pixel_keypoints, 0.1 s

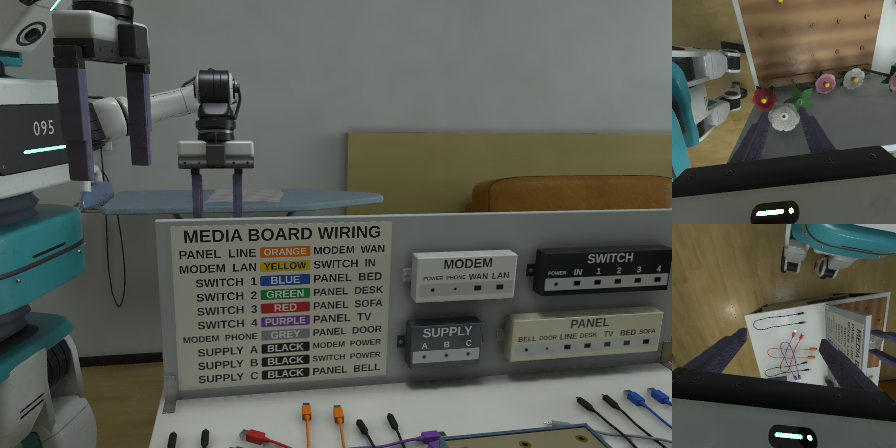R -270 -75 667, -2 97 23, 13 -23 97, 128. L -210 19 985, 1 100 9, 98 -3 18, 53. Base. Camera 538, 2 -97 -23

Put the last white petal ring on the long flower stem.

R272254500 L384414501404513501367515502 B500500500
